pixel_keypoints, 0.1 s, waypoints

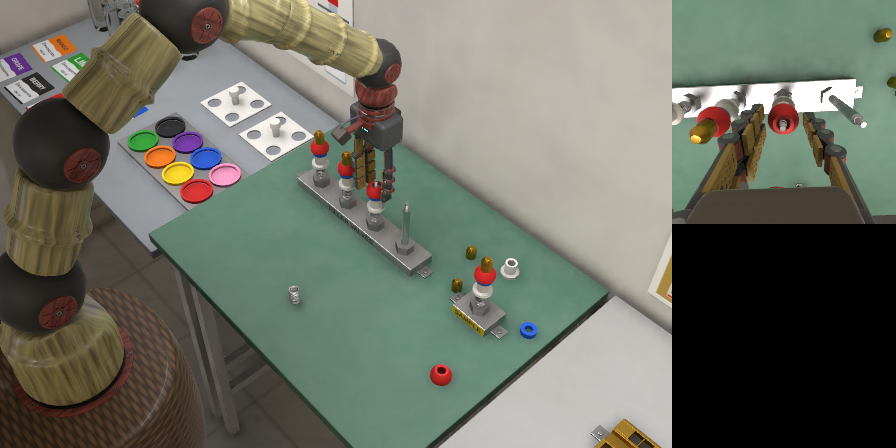R 76 -76 1535, 3 69 72, 64 54 -54, 46. Base. Camera 1203, -3 -69 -73

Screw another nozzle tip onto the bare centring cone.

R542353486531413486551437489
